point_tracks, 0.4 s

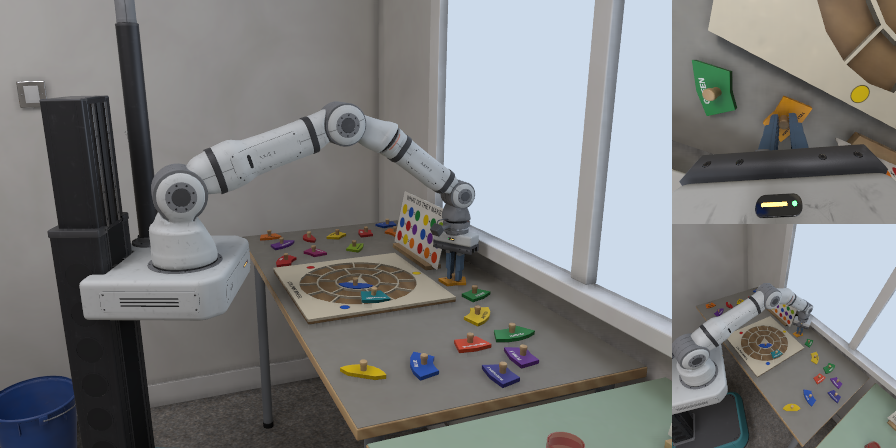R 319 137 1576, 2 97 26, -76 -16 63, 14. Base. Camera 575, -2 -96 -26
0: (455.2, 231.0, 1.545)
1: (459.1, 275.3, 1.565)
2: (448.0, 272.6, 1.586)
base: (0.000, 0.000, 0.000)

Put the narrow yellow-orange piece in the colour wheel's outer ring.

0: (454.5, 225.8, 1.540)
1: (456.2, 269.7, 1.565)
2: (449.6, 268.1, 1.578)
